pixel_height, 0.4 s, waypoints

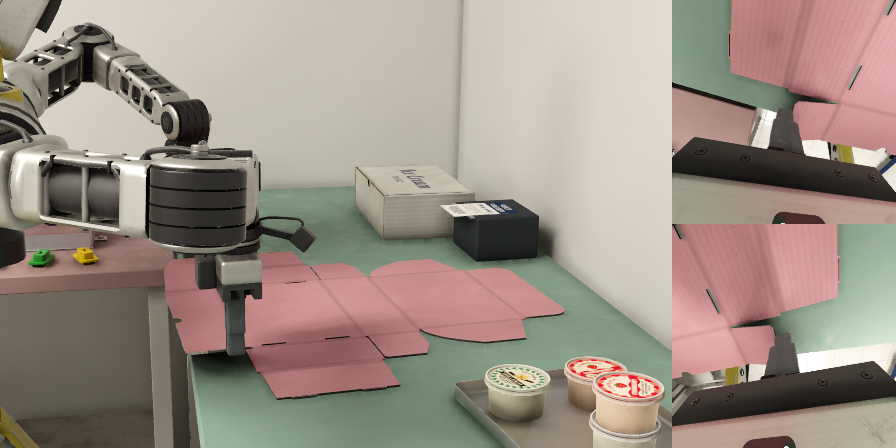R -121 478 1207, 0 100 -1, 27 -1 -96, 0. L -230 478 1604, 0 100 1, 27 1 -96, 0. Base. Camera 519, 0 26 97, 100 0 0

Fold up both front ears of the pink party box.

R234350031513500503501 L189256032487500496501
